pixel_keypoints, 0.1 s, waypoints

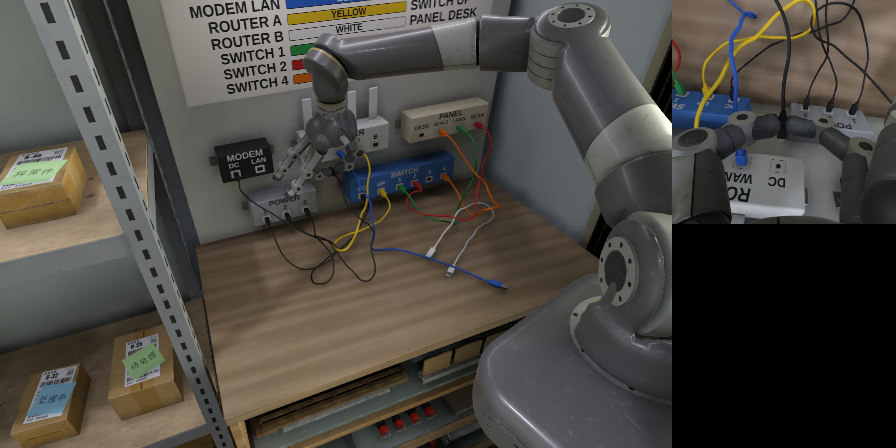R -8 -121 991, 1 67 74, -91 31 -27, 5, tips 0 -16 157, 30 118 163, 0 12 160, -30 126 155. Base. Camera 711, -4 -81 -59

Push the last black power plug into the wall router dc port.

R489354539493412536487415538t500519487i500503497m500470479r500500500 B500500500
